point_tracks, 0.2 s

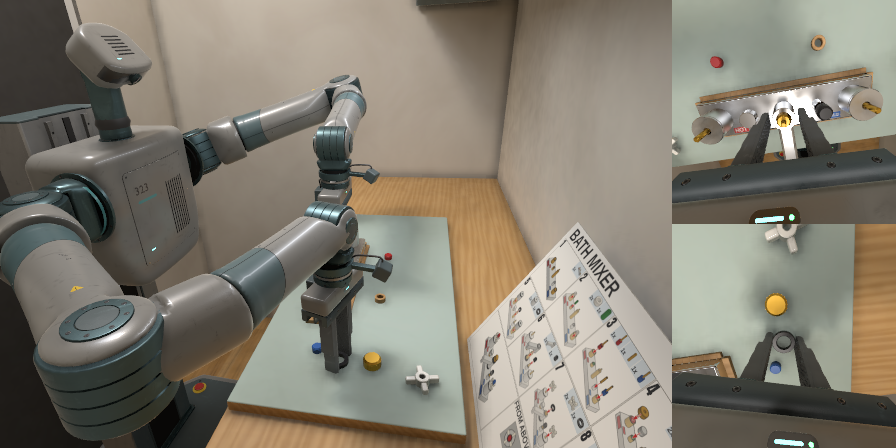R 5 238 727, 5 91 42, -49 39 -78, 36. L 7 65 956, 5 91 42, -23 42 -88, 46. Base. Camera 556, -5 -91 -42
0: (333.8, 300.1, 0.677)
1: (344.9, 345.4, 0.749)
2: (329.7, 365.7, 0.705)
10: (335.4, 203.5, 0.906)
11: (334.5, 257.5, 0.927)
12: (340.9, 244.0, 0.985)
base: (0.000, 0.000, 0.000)

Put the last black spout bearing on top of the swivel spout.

0: (333.7, 297.7, 0.674)
1: (344.4, 343.9, 0.746)
2: (329.9, 363.1, 0.704)
10: (334.6, 181.1, 0.891)
11: (334.2, 236.5, 0.912)
12: (339.7, 224.0, 0.971)
